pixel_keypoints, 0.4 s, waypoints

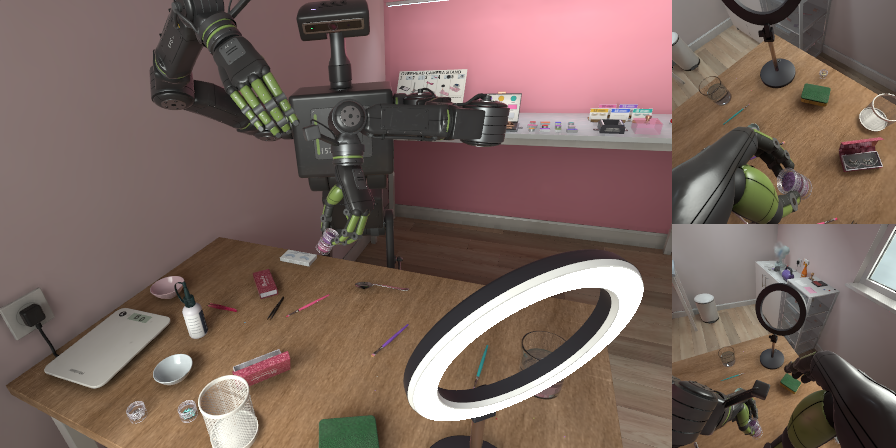R -90 -191 682, 48 67 56, 29 48 -83, 96, tips 15 -12 123, 21 106 124, 4 106 125, -13 107 122, -28 104 102. L -7 18 793, -44 77 46, -64 -63 44, 22, tips 15 -28 124, 24 -66 125, 6 -65 125, -10 -43 56, -22 -42 51. Base. Camera 621, -8 -89 -45

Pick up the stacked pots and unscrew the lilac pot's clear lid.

R404236500441321500454346500 L536405516496470496505483513t503476492i498512496m500512495r500500500l501501501 B500500500
